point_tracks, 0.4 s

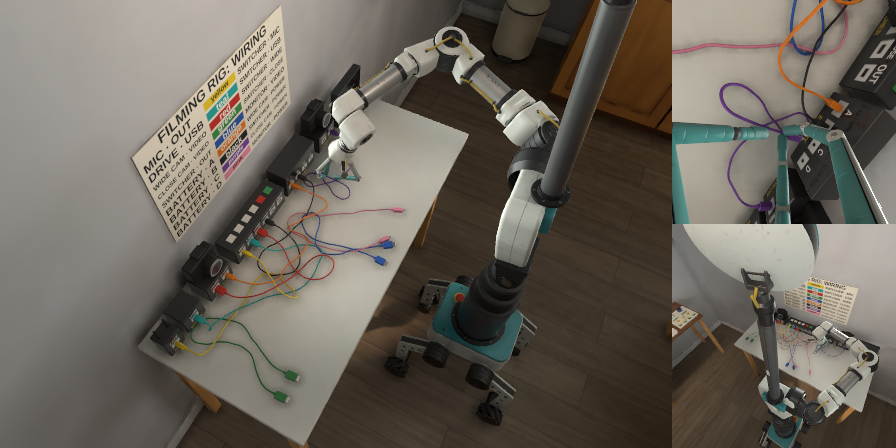R -34 -159 1648, -33 34 88, -82 -57 -8, 15, tips 0 -29 167, 6 1 199, -6 1 199. Base. Camera 1367, 0 -53 -85
0: (336.8, 157.1, 1.543)
1: (329.0, 177.1, 1.650)
2: (320.2, 170.9, 1.647)
3: (0.000, -0.029, 0.167)
4: (0.006, 0.001, 0.199)
5: (-0.006, 0.001, 0.199)
base: (0.000, 0.000, 0.000)

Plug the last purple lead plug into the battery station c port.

0: (335.7, 156.8, 1.548)
1: (328.6, 177.5, 1.656)
2: (316.4, 168.7, 1.650)
4: (-0.016, -0.002, 0.190)
5: (0.017, -0.002, 0.190)
